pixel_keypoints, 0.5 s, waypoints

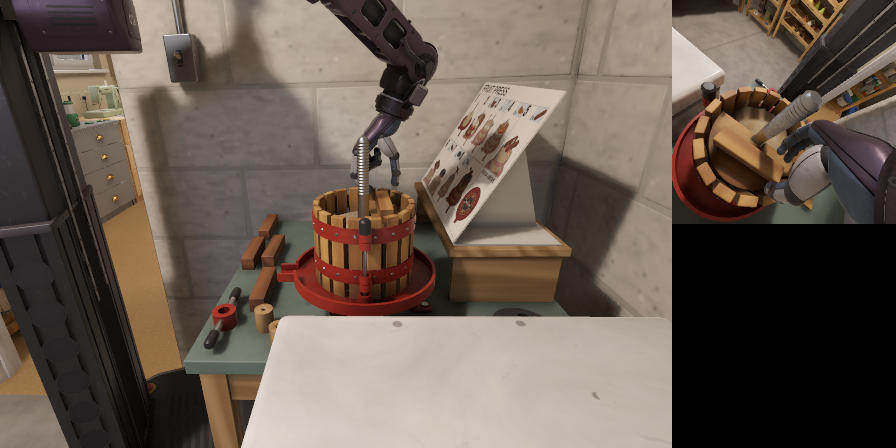R 79 -71 667, 30 90 33, -95 24 20, 34, tips 12 17 105, 20 64 105, 5 62 105, -8 33 52, -18 34 47. Base. Camera 423, -3 -93 -38

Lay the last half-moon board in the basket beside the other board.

R524315543550415511527419542t500500500i500498500m500500500r499500503l500499503 B500500500
